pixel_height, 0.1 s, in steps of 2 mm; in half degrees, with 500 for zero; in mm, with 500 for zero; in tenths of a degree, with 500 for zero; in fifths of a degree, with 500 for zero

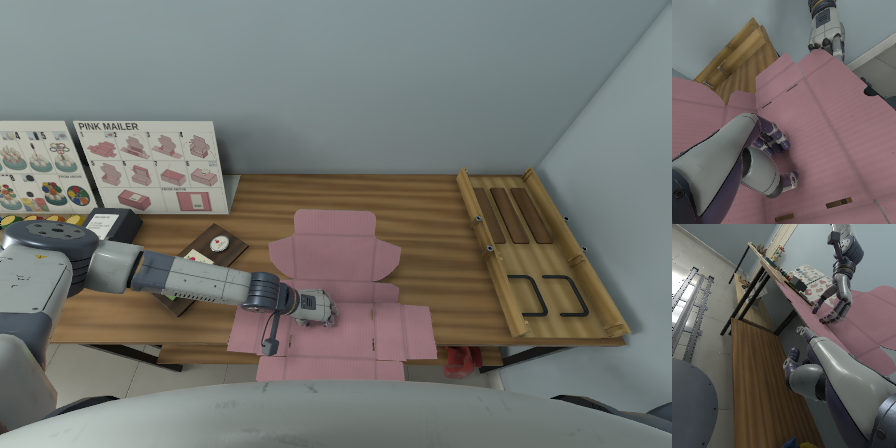R 145 819 27, -32 93 18, -81 -37 45, 0, tips 26 83 87, 27 143 97, 6 40 64, -10 38 58, -21 38 54. L -51 728 204, -2 100 1, -100 -1 -10, 33, tips 15 -22 124, 21 -69 125, 4 -71 125, -12 -73 122, -28 -74 109. Base. Head 0 54. Camera 1525, 0 81 58, 100 0 0

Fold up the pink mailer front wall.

R389400360498500497500t501500500i500500500m500500501r500500500l501500500 L315323394499500502510t500501500i500486502m500496502r500500500l500500500 B500500500 E499500
